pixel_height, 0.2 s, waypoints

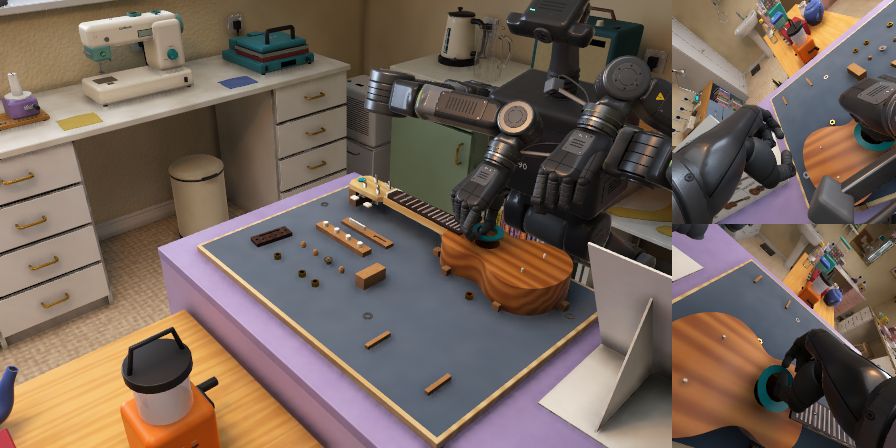R 256 594 950, -2 100 -1, -77 -2 -64, 1, tips 18 34 107, 19 55 108, 6 45 63, -10 43 56, -22 42 51. L 346 484 854, 0 100 0, 76 0 64, 10, tips 18 -29 107, 18 -65 108, 7 -43 74, -10 -40 66, -22 -39 59. Base. Camera 686, 0 51 86, 100 1 0

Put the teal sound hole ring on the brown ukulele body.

R476238091500500501499t500505497i501496498m500500500r500499500l500500500 L551211202500500500501t500501500i500500500m500500499r500500500l500500499 B500500500
